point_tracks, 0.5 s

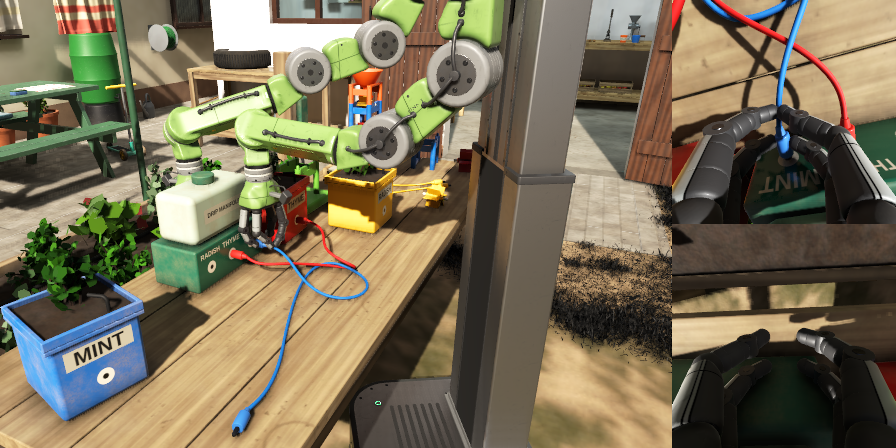R -328 18 1264, 5 93 36, 45 -35 82, 26, tips 18 -21 147, 18 21 146, -18 22 146, -18 -22 146. L -159 42 1176, 3 93 37, -66 30 -69, 0, tips 19 -1 144, 18 -13 146, -18 -14 146, -18 13 146. Base. Camera 542, -1 -92 -38
0: (191.5, 183.0, 1.221)
1: (192.7, 234.0, 1.245)
2: (205.3, 227.2, 1.283)
3: (0.018, -0.021, 0.147)
4: (0.018, 0.021, 0.146)
5: (-0.018, 0.022, 0.146)
6: (-0.018, -0.022, 0.146)
10: (259.5, 190.7, 1.131)
11: (260.9, 242.9, 1.169)
12: (267.6, 240.0, 1.183)
13: (0.019, -0.001, 0.144)
14: (0.018, -0.013, 0.146)
15: (-0.018, -0.014, 0.146)
16: (-0.018, 0.013, 0.146)
base: (0.000, 0.000, 0.000)

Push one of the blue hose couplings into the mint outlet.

0: (194.6, 185.1, 1.218)
1: (195.6, 236.3, 1.243)
2: (208.3, 229.3, 1.281)
10: (252.4, 188.8, 1.138)
11: (253.6, 240.7, 1.175)
12: (260.3, 237.9, 1.189)
13: (0.018, -0.039, 0.108)
14: (0.018, 0.041, 0.093)
15: (-0.018, 0.043, 0.089)
16: (-0.018, -0.042, 0.091)
